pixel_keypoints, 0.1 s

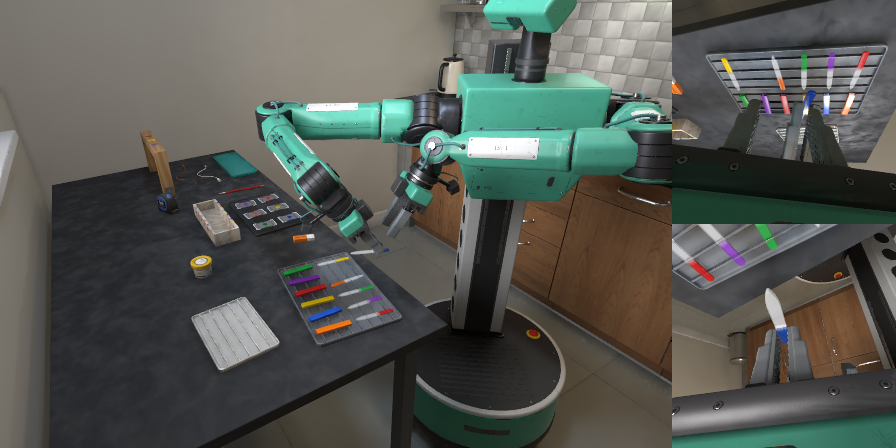R 94 51 974, 63 65 43, -11 -48 87, 9. L 126 5 987, -47 80 37, 12 47 -88, 46. Camera 638, -3 -88 -48

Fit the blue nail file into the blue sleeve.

R508480500541536504539529496 L582442497557514504552498491
